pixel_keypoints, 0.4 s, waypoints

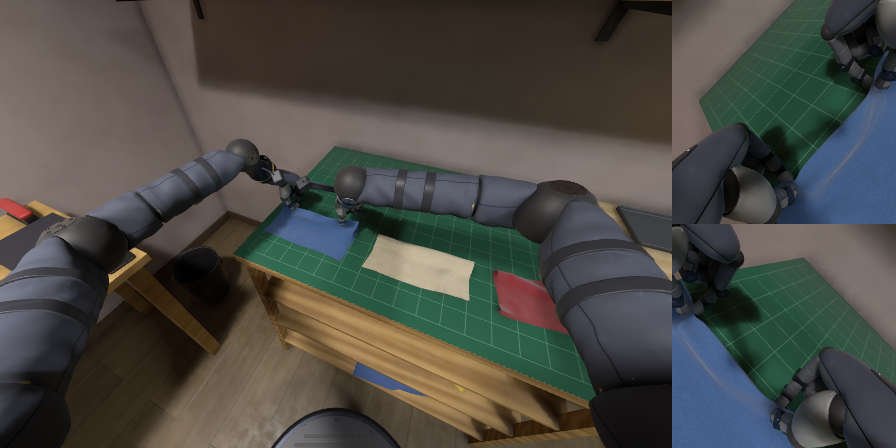R 18 -9 671, -6 72 69, 12 -68 72, 0, tips 15 41 123, 17 55 124, 6 45 63, -10 43 56, -22 42 51. L -126 -55 718, 2 74 67, -68 50 -54, 0, tips 16 -42 123, 16 -56 124, 7 -45 62, -10 -43 56, -22 -42 51. Base. Head 0 45. Camera 1305, 0 -71 -71

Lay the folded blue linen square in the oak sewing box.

R509439495t502515494i503484493m500500501r500500500l501500501 L451416494t502487495i503516493m500500500r500500501l500500501 B500500500 E501500
